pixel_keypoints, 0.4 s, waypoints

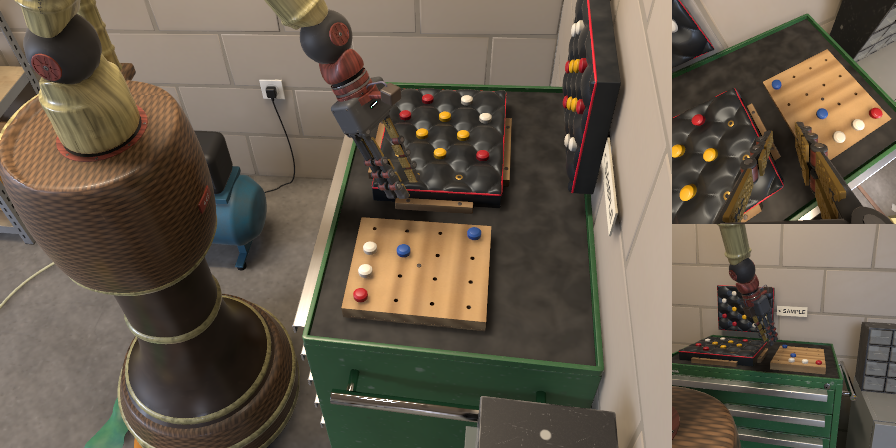R 115 -77 1167, 47 78 42, -62 63 -46, 36. Camera 899, -11 -66 -74

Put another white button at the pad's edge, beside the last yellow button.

R503414465542495459516520465
